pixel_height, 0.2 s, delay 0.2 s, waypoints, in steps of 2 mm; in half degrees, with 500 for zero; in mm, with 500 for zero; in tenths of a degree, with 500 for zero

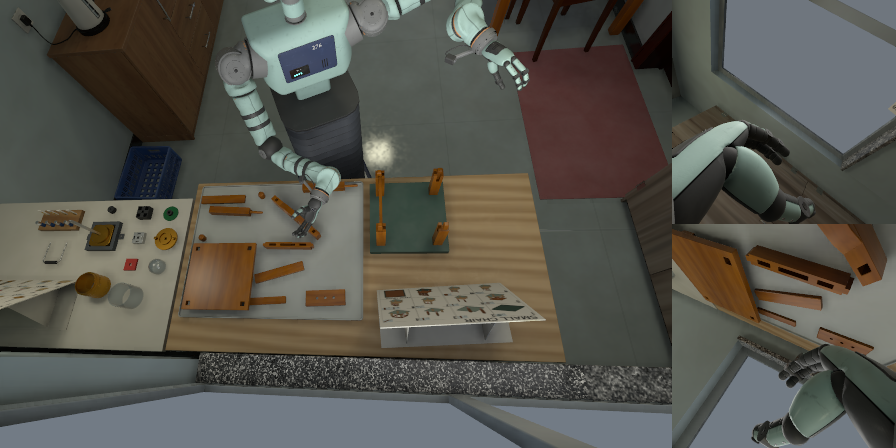R -256 1011 411, -52 -51 -68, -7 82 -56, 53, tips 12 6 105, 17 72 106, 3 73 106. L 362 732 656, 47 74 -49, -36 66 65, 51, tips 12 -7 104, 18 -71 105, 3 -71 105. Base. Camera 2007, -11 92 37, 99 12 0

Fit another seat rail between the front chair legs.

R290233483502510448499t500500500i500500500m500500500 L510085637500500499500i500501500m500500500 B500500500
